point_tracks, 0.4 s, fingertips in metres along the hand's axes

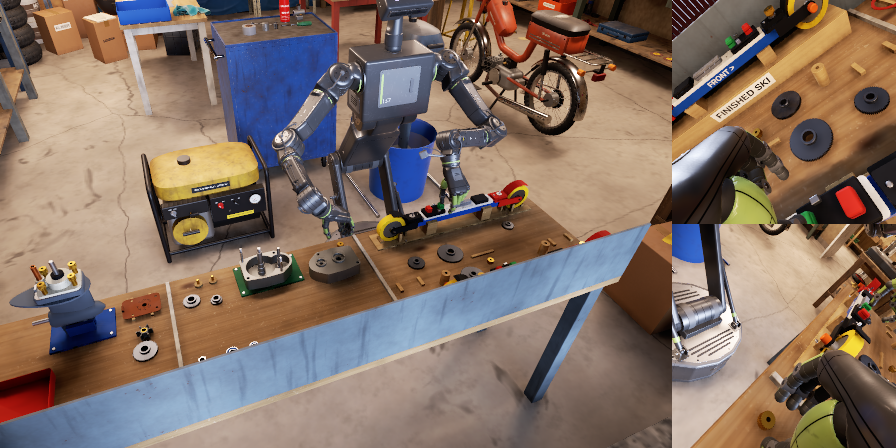R -2 29 1569, -1 77 64, 81 -37 46, 35, tips 15 21 125, 21 72 125, 4 72 125, -13 73 122, -27 74 109. L 380 -63 1609, -10 74 67, -38 -64 66, 23, tips 15 -20 124, 15 -73 126, 6 -43 74, -10 -40 66, -21 -39 59. Base. Camera 1089, 1 -77 -64
0: (334.6, 203.1, 1.492)
1: (327.7, 234.7, 1.557)
2: (341.0, 228.4, 1.582)
3 thumb: (0.015, 0.021, 0.125)
4 index: (0.021, 0.072, 0.125)
5 middle: (0.004, 0.072, 0.125)
6 ring: (-0.013, 0.073, 0.122)
7 little: (-0.027, 0.074, 0.109)
10: (454.8, 176.4, 1.529)
11: (442.2, 200.7, 1.623)
12: (448.9, 208.5, 1.595)
13 thumb: (0.015, -0.020, 0.124)
14 index: (0.015, -0.073, 0.126)
15 middle: (0.006, -0.043, 0.074)
16 ring: (-0.010, -0.040, 0.066)
17 little: (-0.021, -0.039, 0.059)
base: (0.000, 0.000, 0.000)

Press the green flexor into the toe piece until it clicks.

0: (334.7, 203.2, 1.492)
1: (327.7, 234.8, 1.556)
2: (341.1, 228.4, 1.582)
3 thumb: (0.015, 0.021, 0.124)
4 index: (0.021, 0.072, 0.126)
5 middle: (0.004, 0.072, 0.126)
7 little: (-0.027, 0.075, 0.109)
10: (453.8, 180.8, 1.540)
11: (441.3, 204.6, 1.634)
12: (448.0, 212.3, 1.606)
13 thumb: (0.015, -0.021, 0.124)
